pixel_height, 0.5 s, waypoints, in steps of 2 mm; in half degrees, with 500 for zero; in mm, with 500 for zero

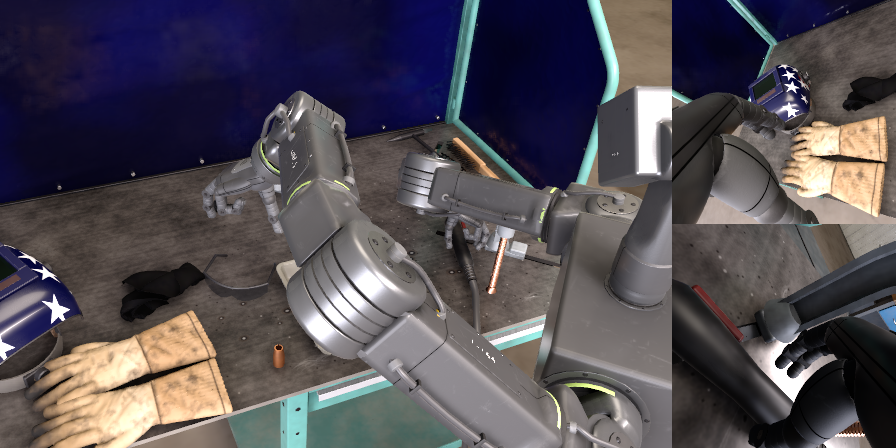R 332 988 1205, 2 98 -21, 100 0 9, 50, tips 12 8 104, 20 71 106, 5 71 105, -9 34 55, -18 33 50. L -99 605 779, 0 100 0, 93 0 -37, 81, tips 13 11 103, 20 -89 104, 6 -90 105, -8 -34 56, -18 -33 50. Camera 1913, 3 62 79, 100 -5 0

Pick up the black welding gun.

R462248455500500500500i500500500m501500500r500500499l500500500 L245217654500500500500t500500500i500500500m500500500r500500500l500500500
